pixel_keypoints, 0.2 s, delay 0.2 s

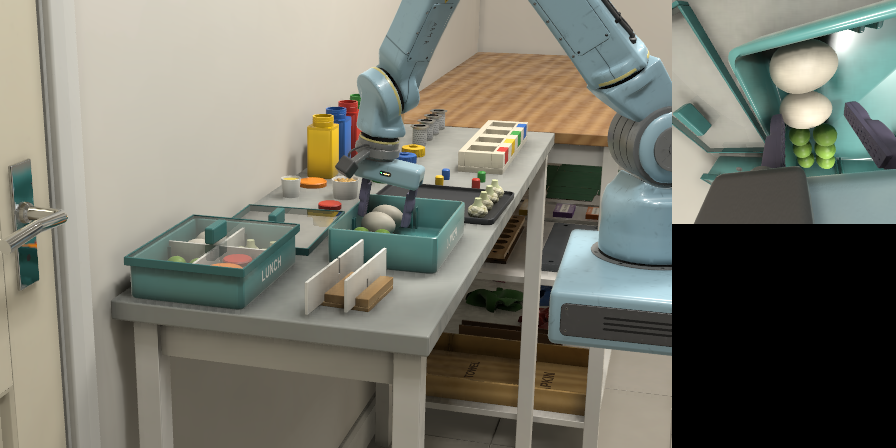R 48 -24 1776, -16 93 32, 94 25 -25, 60. Base. Camera 516, 0 -96 -28

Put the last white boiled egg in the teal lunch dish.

R542370500504468501555488500
